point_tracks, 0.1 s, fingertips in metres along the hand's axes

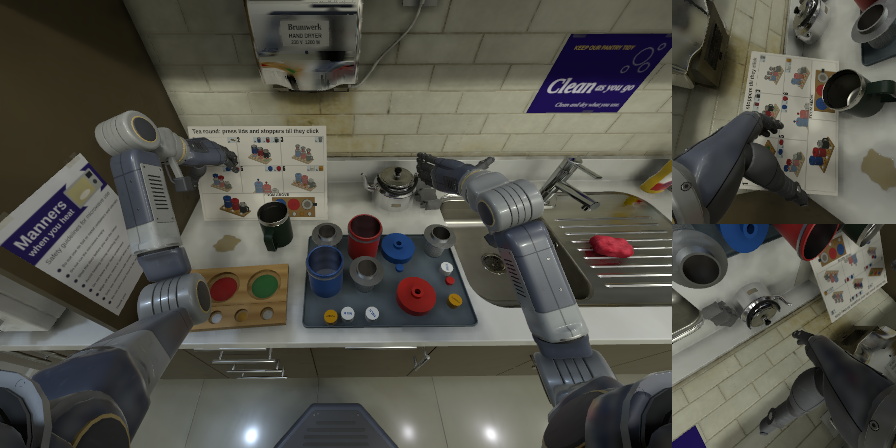R 289 -140 599, 51 -59 62, -77 -1 63, 96, tips 15 -16 121, 25 135 106, 4 136 115, -16 131 110, -36 119 90. L -319 -123 666, -29 36 89, -74 51 -44, 96, tips 15 12 123, 21 -106 124, 4 -106 125, -13 -107 122, -28 -104 102. Base. Head 0 49. Camera 650, 0 -66 -75
0: (444.9, 189.8, 0.525)
1: (485.7, 160.2, 0.563)
2: (432.4, 167.0, 0.636)
3 thumb: (0.015, -0.016, 0.121)
4 index: (0.025, 0.135, 0.106)
5 middle: (0.004, 0.136, 0.115)
6 ring: (-0.016, 0.131, 0.110)
7 little: (-0.036, 0.119, 0.090)
10: (205.8, 147.8, 0.560)
11: (191.6, 186.0, 0.641)
12: (233.6, 167.0, 0.692)
13 thumb: (0.015, 0.012, 0.123)
14 index: (0.021, -0.106, 0.124)
15 middle: (0.004, -0.106, 0.125)
16 ring: (-0.013, -0.107, 0.122)
17 little: (-0.028, -0.104, 0.102)
base: (0.000, 0.000, 0.000)
head: (0.000, 0.851)

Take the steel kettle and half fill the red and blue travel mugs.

0: (435.9, 196.5, 0.543)
1: (467.2, 150.5, 0.566)
2: (422.3, 172.0, 0.653)
5 middle: (0.004, 0.137, 0.115)
7 little: (-0.036, 0.120, 0.090)
10: (205.8, 147.7, 0.560)
11: (191.6, 185.9, 0.641)
12: (233.6, 167.0, 0.692)
